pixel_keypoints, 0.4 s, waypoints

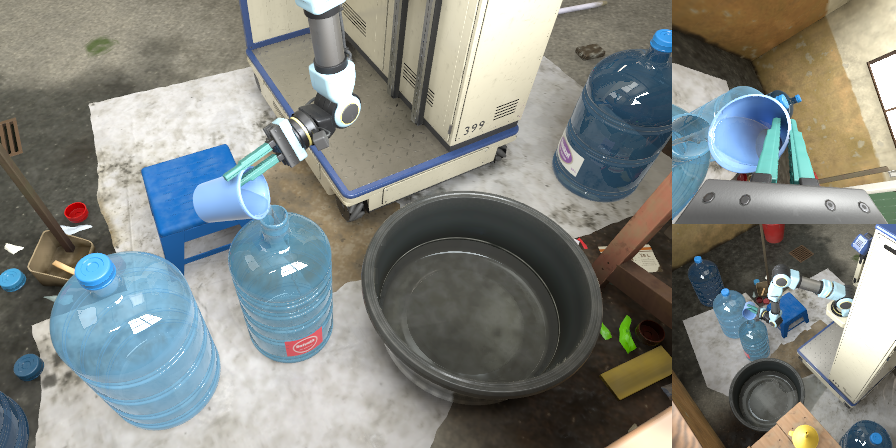R -182 -79 938, -76 60 -25, -44 -76 -47, 10. Camera 1241, -1 -61 -79

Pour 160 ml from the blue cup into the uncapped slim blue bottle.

R452377500402440497395423499
